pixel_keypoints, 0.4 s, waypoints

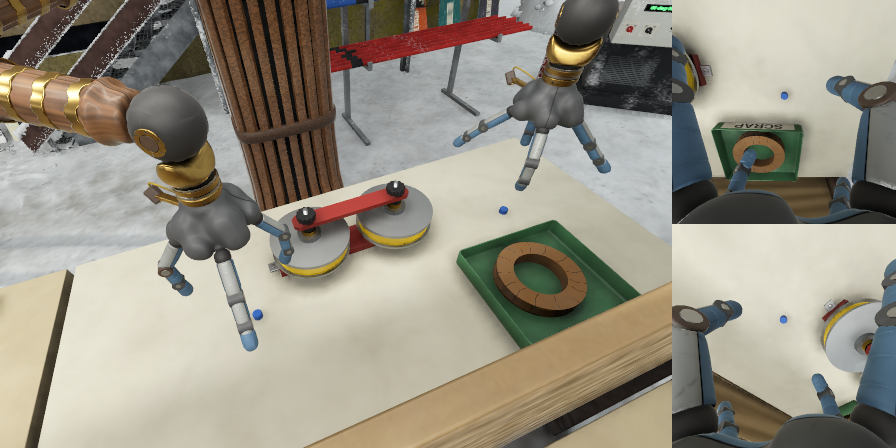R -171 81 579, 6 68 73, 94 -29 20, 150, tips 0 -88 179, 146 0 157, 0 82 179, -146 0 158. L 419 -141 741, 6 68 73, 40 -68 61, 151, tips 0 88 179, 145 0 158, 0 -82 179, -146 0 158. Base. Camera 627, -6 -68 -73

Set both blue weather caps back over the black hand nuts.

R387524557368606554444569542t500513500i500500500m500481500r499500500 L699355543682399525677453553t500487500i500500500m500519500r499500500 B500500500
